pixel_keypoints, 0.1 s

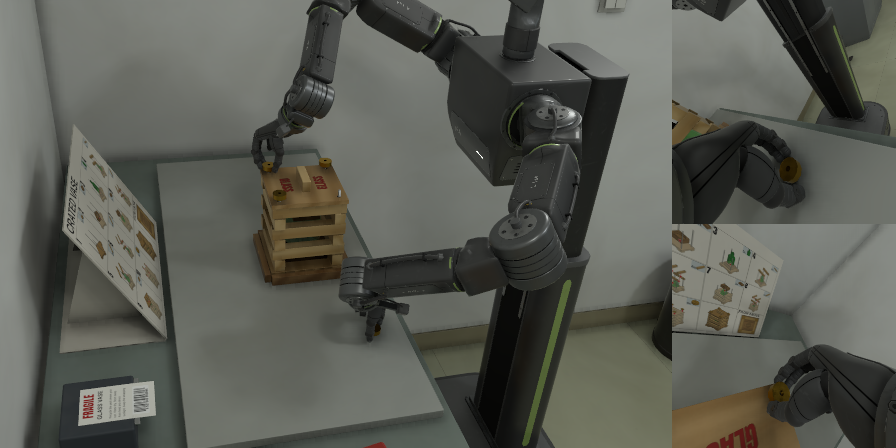R -141 -123 1565, -5 85 53, -81 -35 48, 20, tips 13 23 105, 21 55 105, 5 57 106, -9 36 47, -18 35 43. L 71 197 1424, -4 84 53, -27 50 -82, 38, tips 13 -14 105, 20 -64 105, 5 -64 105, -8 -34 55, -18 -33 50. Base. Camera 1788, 5 -85 -53

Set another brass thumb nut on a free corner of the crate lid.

R432332500442416499424406501t500499500i500501500m500501500r500499500l501499501 L540577500533665502539641498t500495500i500505500m500505500r500500500l500501500 B500500500
